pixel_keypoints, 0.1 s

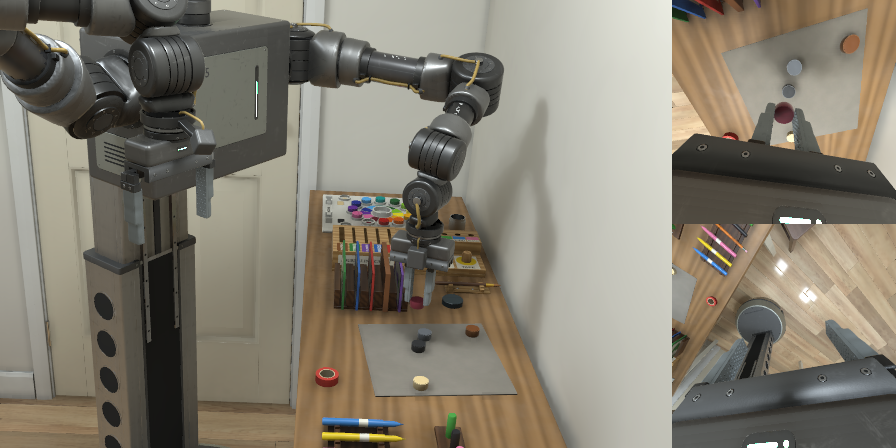R -220 -5 1074, -5 92 39, -59 29 -75, 110. L 156 138 1525, -4 92 39, 93 18 -33, 26. Base. Camera 833, 5 -92 -39

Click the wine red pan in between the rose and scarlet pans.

R333365500370474500298515500 L586491528585577530575574524
